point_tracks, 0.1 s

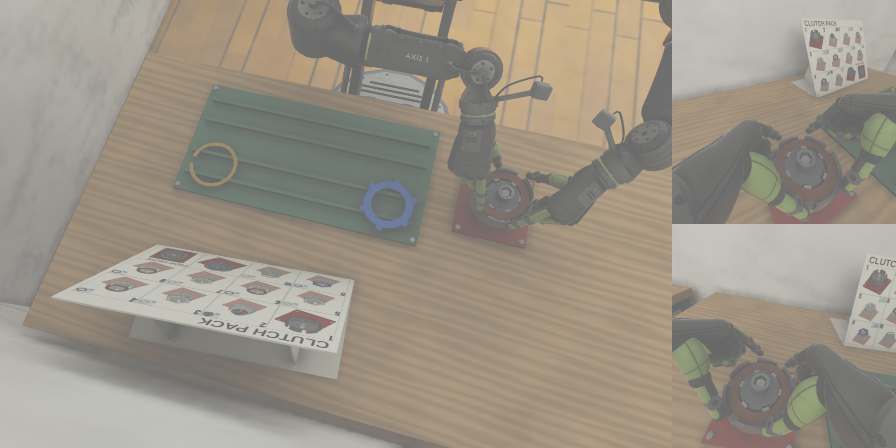R 295 -76 853, 44 47 77, -43 86 -28, 60, tips 15 -5 125, 15 98 126, 6 44 68, -10 41 60, -22 40 55. L 358 -45 849, -51 0 86, 45 -85 27, 70, tips 15 11 123, 15 -104 124, 6 -43 75, -10 -40 66, -22 -39 59. Base. Camera 881, -3 -30 -95
0: (475.3, 146.2, 0.761)
1: (494.4, 166.5, 0.864)
2: (480.5, 201.1, 0.842)
3: (0.015, -0.005, 0.125)
4: (0.015, 0.098, 0.126)
5: (0.006, 0.044, 0.068)
6: (-0.010, 0.041, 0.060)
7: (-0.022, 0.040, 0.055)
10: (583.0, 196.2, 0.746)
11: (528.6, 180.3, 0.861)
12: (513.1, 219.6, 0.837)
13: (0.015, 0.011, 0.123)
14: (0.015, -0.104, 0.124)
15: (0.006, -0.043, 0.075)
16: (-0.010, -0.040, 0.066)
17: (-0.022, -0.039, 0.059)
base: (0.000, 0.000, 0.000)

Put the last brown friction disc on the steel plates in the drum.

0: (474.5, 146.2, 0.763)
1: (493.7, 165.5, 0.867)
2: (479.0, 202.1, 0.843)
3: (0.015, -0.009, 0.124)
4: (0.015, 0.102, 0.125)
5: (0.006, 0.044, 0.073)
6: (-0.010, 0.040, 0.065)
7: (-0.021, 0.039, 0.058)
10: (583.0, 197.6, 0.748)
11: (528.4, 182.0, 0.863)
12: (513.4, 220.0, 0.839)
13: (0.015, 0.009, 0.124)
14: (0.015, -0.103, 0.125)
17: (-0.021, -0.039, 0.059)
